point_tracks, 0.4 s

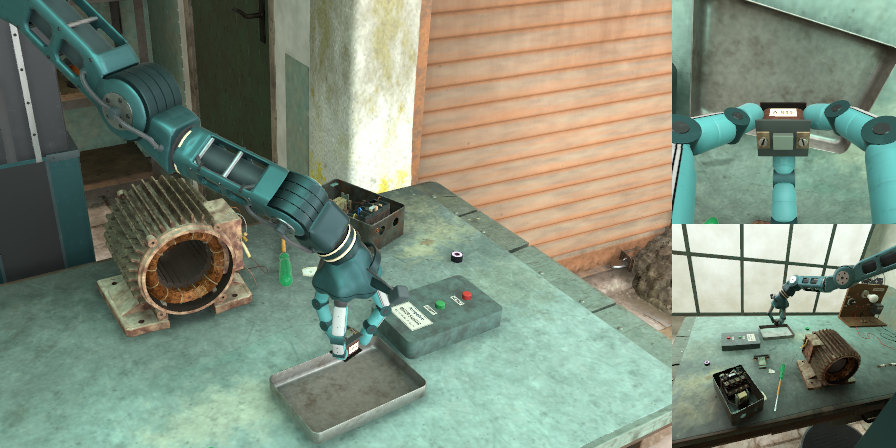R 14 168 1091, -2 88 48, -95 13 -28, 31, tips 0 -27 152, 22 13 152, -16 9 152. Camera 1626, 2 -87 -49
0: (346.3, 268.4, 1.033)
1: (360.7, 335.3, 1.098)
2: (327.8, 341.4, 1.084)
3: (0.000, -0.027, 0.152)
4: (0.022, 0.013, 0.152)
5: (-0.016, 0.009, 0.152)

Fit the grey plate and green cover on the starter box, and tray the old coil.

0: (345.8, 276.5, 1.041)
1: (355.5, 343.4, 1.103)
2: (332.4, 347.8, 1.093)
3: (0.000, -0.016, 0.148)
4: (0.009, 0.006, 0.146)
5: (-0.005, 0.003, 0.146)
